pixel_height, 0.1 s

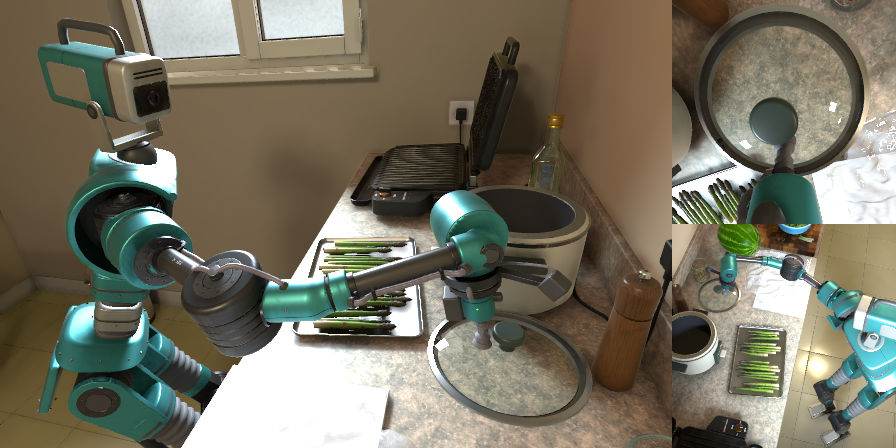R 169 417 425, 20 98 -5, -28 0 -96, 0. Camera 519, -3 46 89, 100 8 0

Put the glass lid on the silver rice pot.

R487318151500494497500
